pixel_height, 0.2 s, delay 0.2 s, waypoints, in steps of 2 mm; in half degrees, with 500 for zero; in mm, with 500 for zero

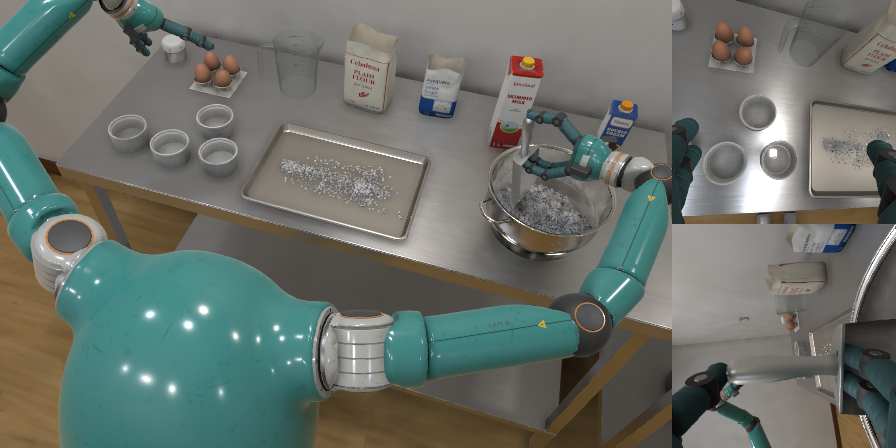R 389 725 799, -70 20 68, 15 98 -13, 83, tips 0 -51 146, 12 49 147, -12 49 147. L -307 662 987, 35 82 44, 93 -24 -30, 126, tips 0 75 145, 12 -74 147, -12 -74 147. Camera 1866, 2 78 63, 100 -2 0

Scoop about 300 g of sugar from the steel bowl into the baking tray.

R531161546497500497485t500539493i500469496m500469496 L174044602501500500500
